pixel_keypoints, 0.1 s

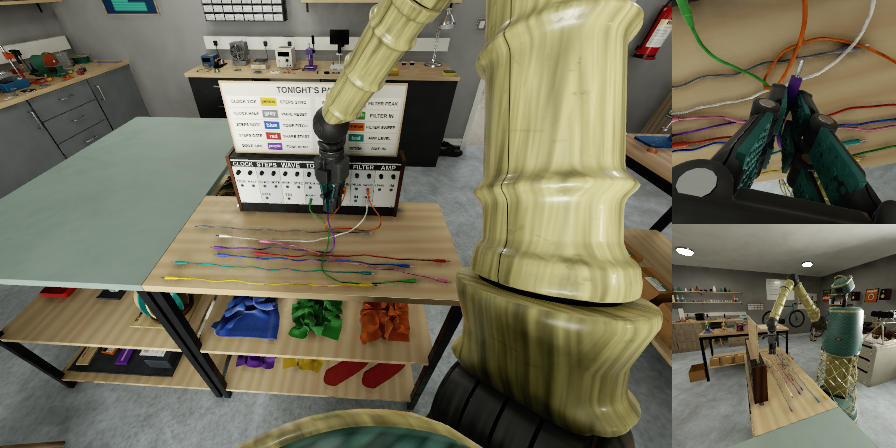R -10 -60 815, 0 76 65, 86 33 -39, 8. Base. Head -37 40. Camera 623, 0 -76 -65

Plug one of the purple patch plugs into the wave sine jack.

R476410526474463519481465529 B500500500
